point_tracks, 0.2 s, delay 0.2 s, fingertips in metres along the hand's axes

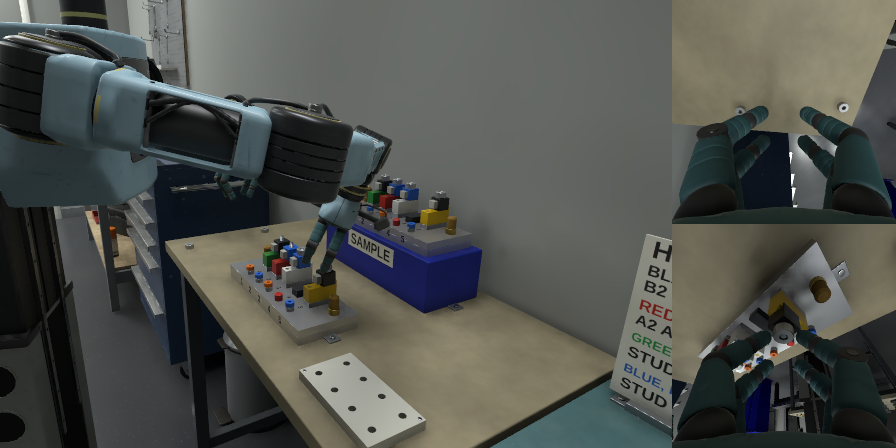R -32 62 860, -39 86 33, -16 29 -94, 25, tips 19 -21 131, 19 20 131, -19 20 131, -19 -20 131. L -264 -86 1237, -2 95 30, -80 16 -58, 32, tips 18 24 131, 19 -24 131, -19 -24 131, -19 24 131. Base. Camera 1288, 2 -95 -30
0: (343.2, 200.2, 0.820)
1: (319.9, 252.1, 0.881)
2: (315.3, 260.7, 0.839)
3 thumb: (0.019, -0.021, 0.131)
4 index: (0.019, 0.020, 0.131)
5 middle: (-0.019, 0.020, 0.131)
6 ring: (-0.019, -0.020, 0.131)
10: (235.3, 146.4, 1.202)
11: (228.1, 192.4, 1.222)
12: (245.8, 190.0, 1.252)
13 thumb: (0.018, 0.024, 0.131)
14 index: (0.019, -0.024, 0.131)
15 middle: (-0.019, -0.024, 0.131)
16 ring: (-0.019, 0.024, 0.131)
base: (0.000, 0.000, 0.000)

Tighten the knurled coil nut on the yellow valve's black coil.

0: (336.2, 195.9, 0.848)
1: (310.6, 256.0, 0.860)
2: (329.6, 262.0, 0.834)
5 middle: (-0.019, 0.021, 0.131)
10: (235.2, 146.4, 1.202)
11: (227.9, 192.4, 1.222)
12: (245.8, 190.1, 1.253)
13 thumb: (0.018, 0.024, 0.132)
16 ring: (-0.019, 0.024, 0.132)
